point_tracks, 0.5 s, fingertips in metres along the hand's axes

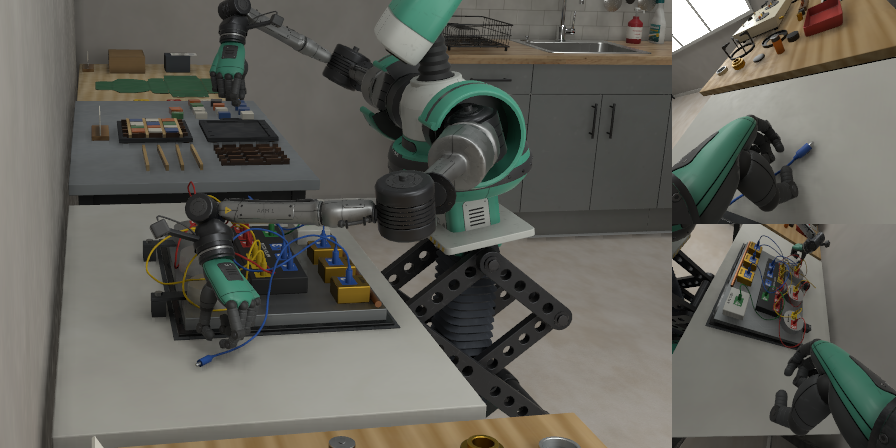R -220 -273 2327, 6 89 45, -13 46 -88, 11, tips 17 28 106, 17 66 108, 7 43 74, -10 40 66, -22 39 59. L -190 194 1621, -19 97 14, -69 -24 68, 11, tips 17 -29 106, 18 -65 108, 6 -43 74, -10 -40 66, -22 -39 60. Base. Camera 680, 4 -96 -29
0: (233.1, 52.5, 2.272)
1: (239.8, 100.8, 2.341)
2: (236.9, 105.7, 2.313)
3 thumb: (0.017, 0.028, 0.106)
4 index: (0.017, 0.066, 0.108)
5 middle: (0.007, 0.043, 0.074)
6 ring: (-0.010, 0.040, 0.066)
7 little: (-0.022, 0.039, 0.059)
10: (229.0, 272.5, 1.604)
11: (209.7, 342.1, 1.632)
12: (221.5, 348.4, 1.611)
13 thumb: (0.017, -0.029, 0.106)
14 index: (0.018, -0.065, 0.108)
15 middle: (0.006, -0.043, 0.074)
16 ring: (-0.010, -0.040, 0.066)
17 little: (-0.022, -0.039, 0.060)
base: (0.000, 0.000, 0.000)

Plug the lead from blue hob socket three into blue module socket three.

0: (233.0, 52.5, 2.272)
1: (239.8, 100.9, 2.341)
2: (236.8, 105.7, 2.313)
4 index: (0.017, 0.067, 0.108)
5 middle: (0.007, 0.044, 0.074)
7 little: (-0.021, 0.039, 0.059)
10: (223.7, 276.1, 1.597)
11: (204.5, 346.6, 1.622)
12: (218.2, 352.4, 1.604)
13 thumb: (0.017, -0.028, 0.106)
17 little: (-0.021, -0.039, 0.060)
